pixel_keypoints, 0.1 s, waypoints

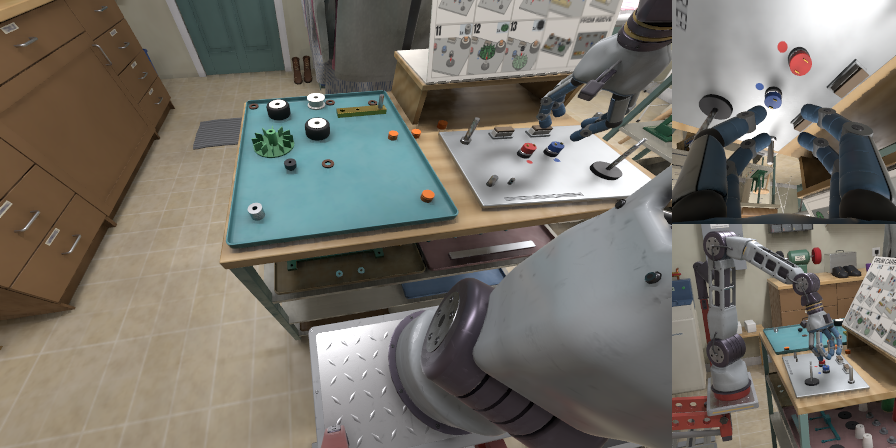R 456 -200 439, 25 36 90, -64 -64 43, 37, tips 18 -26 147, 18 27 147, -18 24 146, -18 -24 146. Base. Camera 317, 0 -58 -81

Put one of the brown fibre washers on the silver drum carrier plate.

R760221471724335477696319474t500500500i500501500m500502500r500499500 B500500500
